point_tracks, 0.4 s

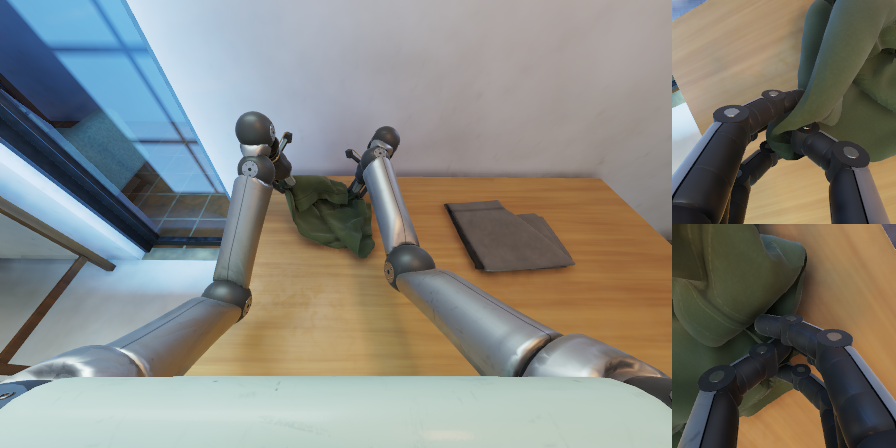R 76 -120 807, -25 44 86, 56 -66 50, 0, tips 0 -3 143, 23 -12 140, 0 11 150, -23 -6 142. L -158 -123 683, 3 28 96, 88 45 -15, 0, tips 0 4 144, 23 9 142, 0 -13 149, -23 8 142. Base. Head 0 52. Camera 618, 0 -61 -79
0: (368.6, 167.9, 0.703)
1: (354.6, 191.4, 0.802)
2: (357.4, 188.2, 0.812)
3: (0.000, -0.003, 0.143)
4: (0.023, -0.012, 0.140)
5: (0.000, 0.011, 0.150)
6: (-0.023, -0.006, 0.142)
10: (271.4, 161.2, 0.567)
11: (285.9, 183.9, 0.681)
12: (280.4, 181.1, 0.684)
13: (0.000, 0.004, 0.144)
14: (0.023, 0.009, 0.142)
15: (0.000, -0.013, 0.149)
16: (-0.023, 0.008, 0.142)
base: (0.000, 0.000, 0.000)
head: (0.000, 0.909)

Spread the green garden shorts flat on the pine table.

0: (374.3, 160.5, 0.669)
1: (359.9, 185.6, 0.769)
2: (362.4, 181.9, 0.779)
3: (0.000, 0.018, 0.130)
4: (0.023, -0.013, 0.139)
5: (0.000, -0.014, 0.138)
6: (-0.023, -0.009, 0.140)
10: (271.3, 161.1, 0.567)
11: (285.9, 183.9, 0.681)
12: (280.4, 181.1, 0.684)
13: (0.000, -0.019, 0.128)
14: (0.023, 0.012, 0.140)
15: (0.000, 0.011, 0.140)
16: (-0.023, 0.011, 0.140)
